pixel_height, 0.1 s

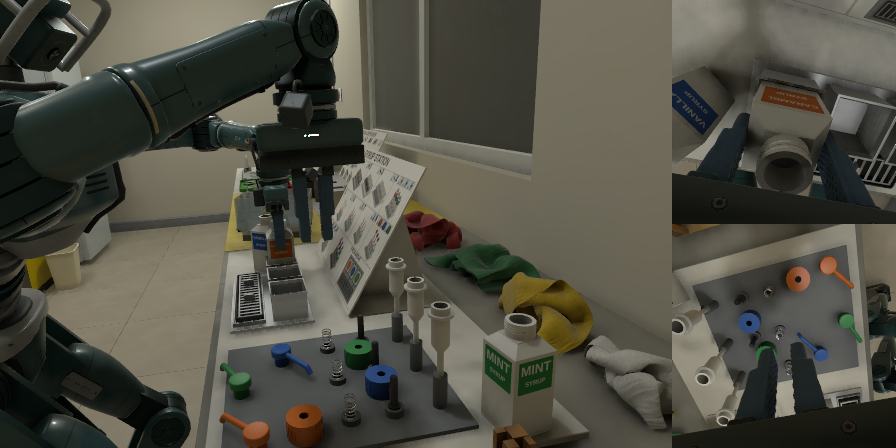R -30 138 499, 1 100 -1, -98 1 -18, 14. L -137 276 939, 0 100 0, 19 0 -98, 55. Base. Camera 392, -1 26 97, 100 5 0

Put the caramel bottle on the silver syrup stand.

L278239112500500500494
